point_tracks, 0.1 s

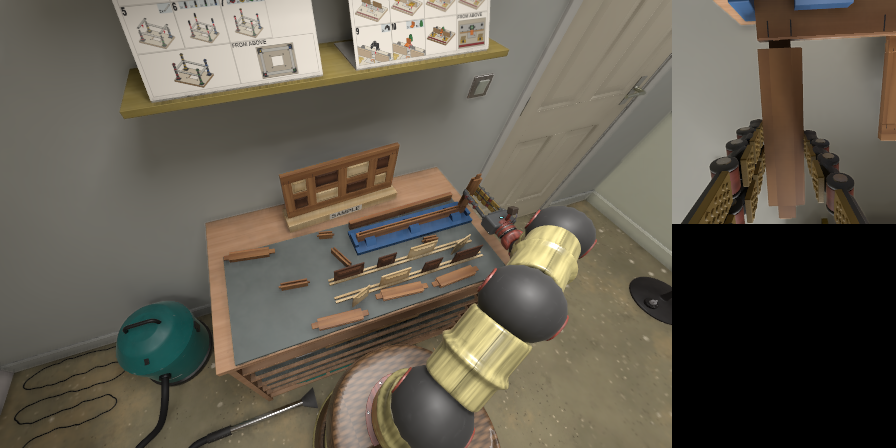R 523 -119 1093, -32 -75 57, -95 25 -20, 35. Camera 949, 0 -62 -79
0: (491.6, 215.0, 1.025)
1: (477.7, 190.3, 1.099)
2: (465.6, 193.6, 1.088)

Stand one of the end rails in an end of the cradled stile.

0: (489.1, 218.3, 1.036)
1: (471.2, 195.6, 1.111)
2: (466.8, 196.8, 1.107)
